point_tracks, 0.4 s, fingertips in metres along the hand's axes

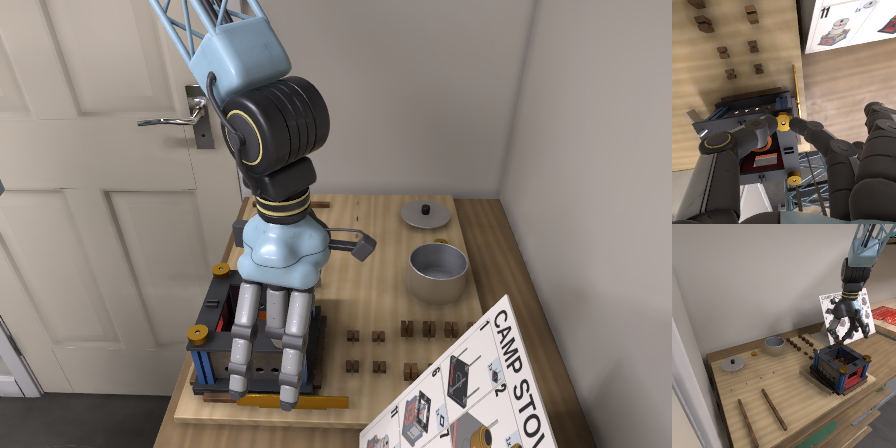R -52 132 660, 3 83 55, -27 54 -80, 14, tips 0 -21 174, 30 109 169, 0 17 176, -30 110 168. Base. Camera 634, -2 -81 -58
0: (287.4, 250.2, 0.594)
1: (299.1, 315.4, 0.674)
2: (290.4, 333.7, 0.647)
3 thumb: (0.000, -0.021, 0.174)
4 index: (0.030, 0.109, 0.169)
5 middle: (0.000, 0.017, 0.176)
6 ring: (-0.030, 0.110, 0.168)
base: (0.000, 0.000, 0.000)

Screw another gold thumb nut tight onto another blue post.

0: (284.3, 251.6, 0.596)
1: (287.7, 312.3, 0.683)
2: (299.5, 339.0, 0.642)
3 thumb: (0.000, -0.028, 0.175)
4 index: (0.030, 0.117, 0.163)
5 middle: (0.000, 0.029, 0.178)
6 ring: (-0.030, 0.117, 0.162)
